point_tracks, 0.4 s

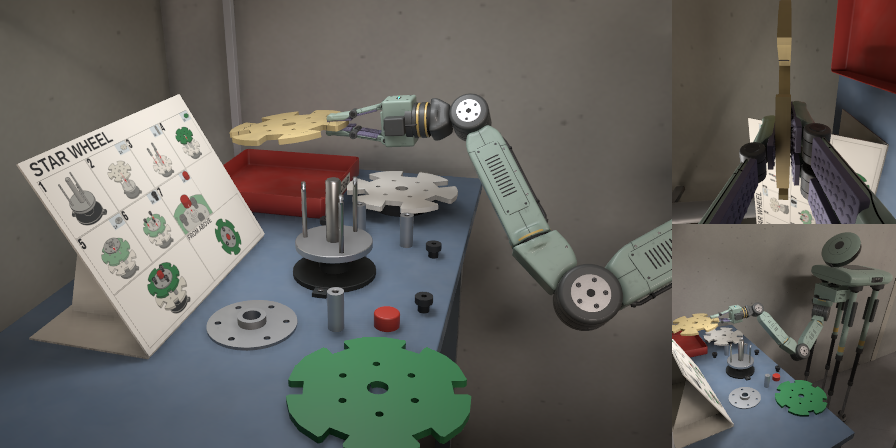R 2 -187 1253, -95 -1 30, 11 93 36, 10. Base. Camera 1380, -1 -92 -39
0: (399.5, 120.1, 1.217)
1: (335.5, 114.7, 1.248)
2: (337.2, 130.2, 1.259)
base: (0.000, 0.000, 0.000)

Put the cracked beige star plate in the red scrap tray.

0: (377.2, 107.5, 1.308)
1: (318.7, 111.2, 1.345)
2: (320.9, 121.1, 1.351)
